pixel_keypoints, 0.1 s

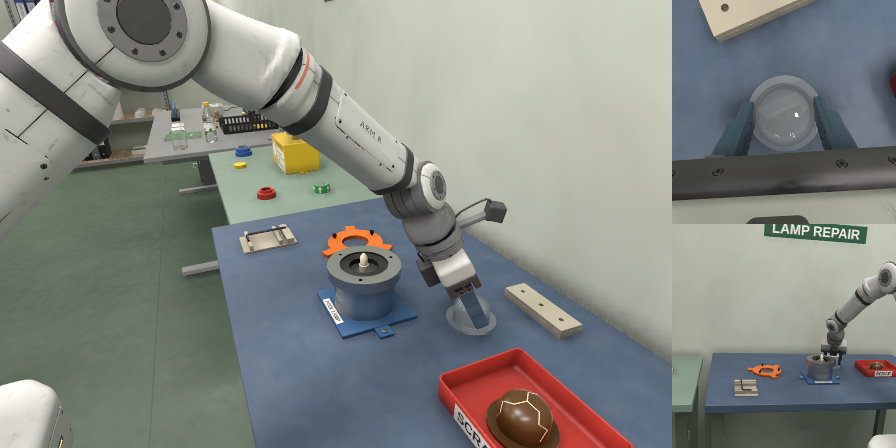R 215 130 629, 49 79 37, 2 42 -91, 54. Camera 419, -4 -90 -42

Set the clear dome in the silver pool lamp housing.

R605526491628595489642634495
